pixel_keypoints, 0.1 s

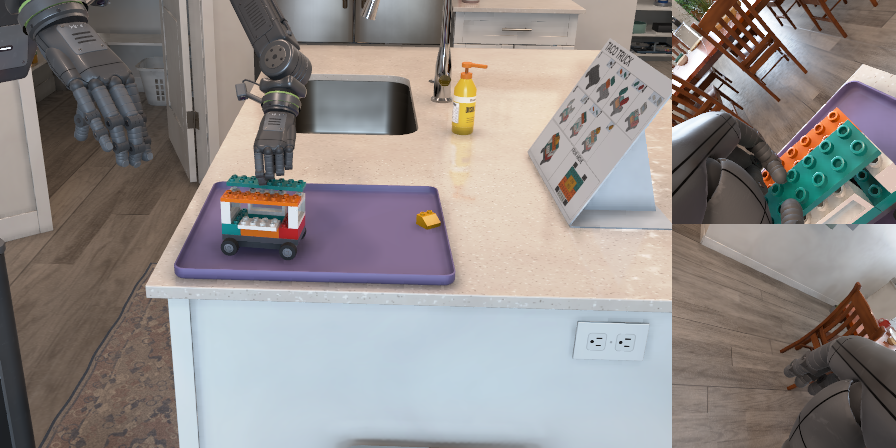R -224 -82 813, -1 92 40, 76 27 -59, 81, tips 13 -10 103, 18 89 104, 3 90 105, -11 90 102, -24 88 86. L -113 -67 1353, -1 92 39, 15 -38 91, 7, tips 15 -25 91, 16 -52 91, 6 -37 58, -8 -35 51, -18 -34 47. Base. Camera 588, 1 -92 -40

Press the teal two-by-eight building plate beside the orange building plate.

R263193500 L429333501432435499430441502t500498500i500502499m500500500r500500499l500500500 B500500500
